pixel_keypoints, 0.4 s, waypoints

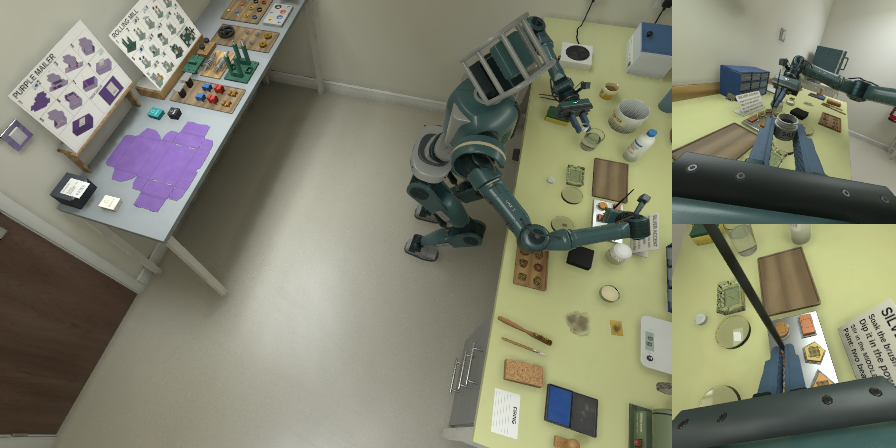R 985 -41 1406, 28 -25 93, 94 25 -22, 5. L 923 -356 1475, 12 90 -42, -99 14 2, 24. Base. Camera 2184, -8 -47 -88

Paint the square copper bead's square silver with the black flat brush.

R784493501769480500773482502 L732320500741357500747356500 B500500500
